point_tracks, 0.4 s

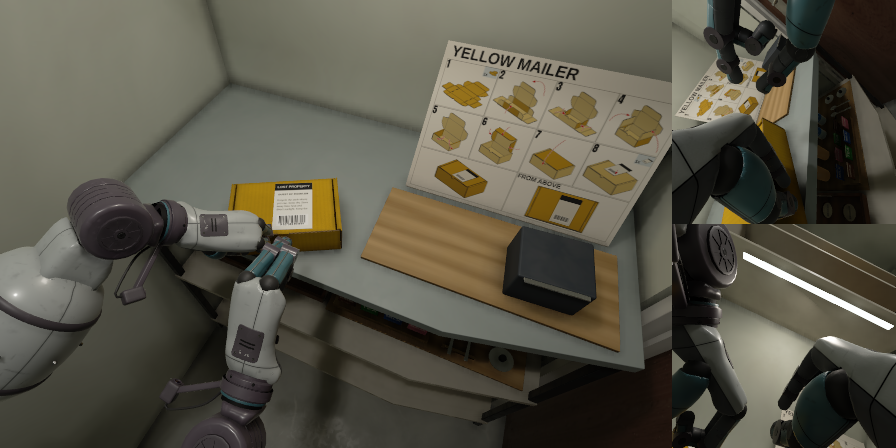R -78 49 526, 26 -56 78, 16 -78 -61, 6, tips 21 39 153, 24 76 155, 9 55 93. L -160 44 656, 4 23 97, -98 18 0, 1, tips 22 -43 154, 24 -73 155, 9 -54 93. Base. Camera 1463, -1 -59 -81
0: (247.0, 317.3, 0.432)
1: (282.6, 261.4, 0.534)
2: (283.8, 249.1, 0.518)
3: (0.021, 0.039, 0.153)
4: (0.024, 0.076, 0.155)
5: (0.009, 0.055, 0.093)
10: (228.2, 233.3, 0.539)
11: (244.6, 247.4, 0.656)
12: (255.4, 245.4, 0.656)
13: (0.022, -0.043, 0.154)
14: (0.024, -0.073, 0.155)
15: (0.009, -0.054, 0.093)
base: (0.000, 0.000, 0.000)

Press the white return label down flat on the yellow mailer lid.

0: (247.1, 317.4, 0.432)
1: (282.6, 261.7, 0.534)
2: (283.8, 249.3, 0.519)
10: (231.2, 219.5, 0.554)
11: (246.8, 235.6, 0.671)
12: (257.4, 233.7, 0.671)
13: (0.021, -0.043, 0.153)
14: (0.023, -0.074, 0.155)
